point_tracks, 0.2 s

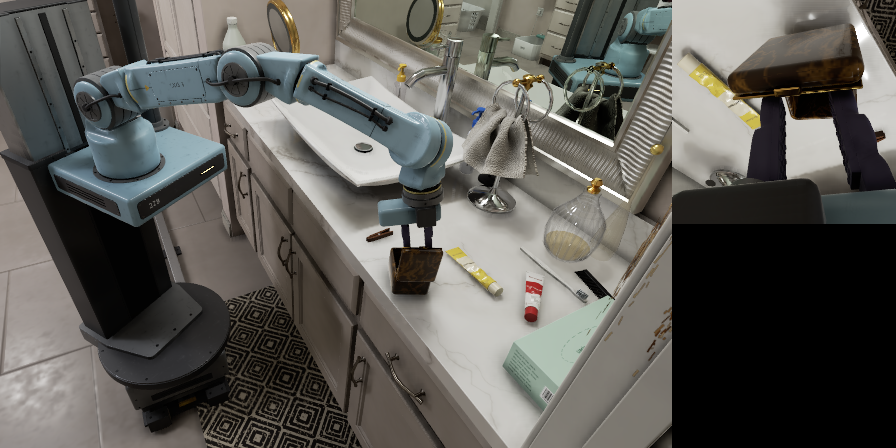R 162 33 791, 15 84 52, -99 11 11, 26. Base. Camera 1489, 4 -79 -62
0: (421.1, 182.3, 0.728)
1: (436.9, 239.7, 0.788)
2: (411.1, 242.3, 0.793)
base: (0.000, 0.000, 0.000)

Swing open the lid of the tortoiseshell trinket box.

0: (421.3, 182.4, 0.728)
1: (437.2, 239.8, 0.788)
2: (411.4, 242.5, 0.793)
